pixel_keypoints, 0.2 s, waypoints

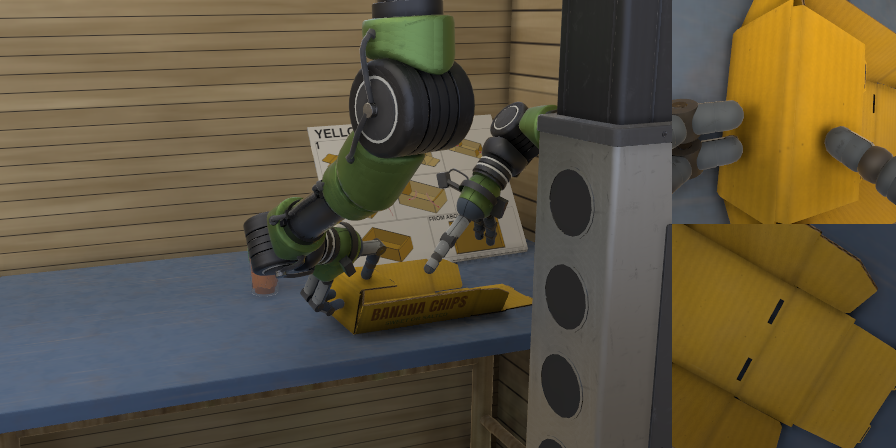R 203 58 1436, -26 86 43, 57 -23 79, 126, tips 0 -103 127, 12 102 129, -12 102 129. L 25 103 1348, 24 54 81, 78 -60 17, 46, tips 0 32 130, 12 -30 130, -12 -31 130. Base. Camera 1263, -1 -97 -24

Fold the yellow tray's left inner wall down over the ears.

R634448495612572479612525496t500500500i500500500m500500500 L495540501529580500500616501t500499500i500500500m500499500 B500500500
